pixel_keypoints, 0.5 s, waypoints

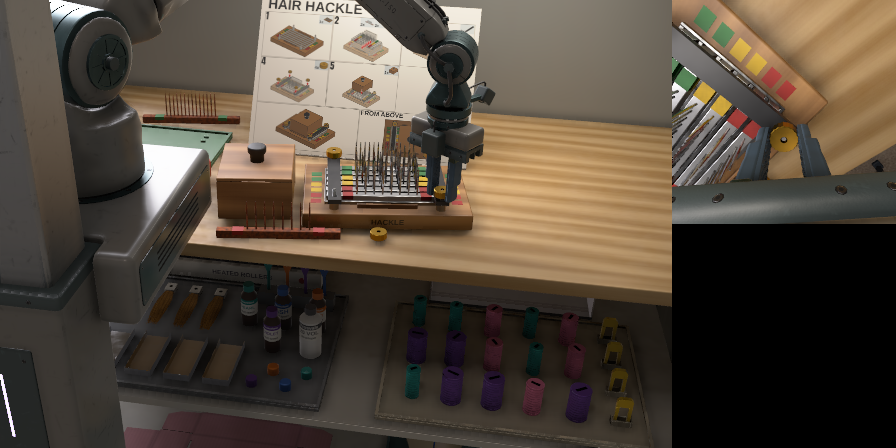R 173 -55 1421, -1 87 49, 73 34 -59, 26. Base. Camera 716, 2 -87 -49

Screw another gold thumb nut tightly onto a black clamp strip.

R610347500589440503620457497 B500500500
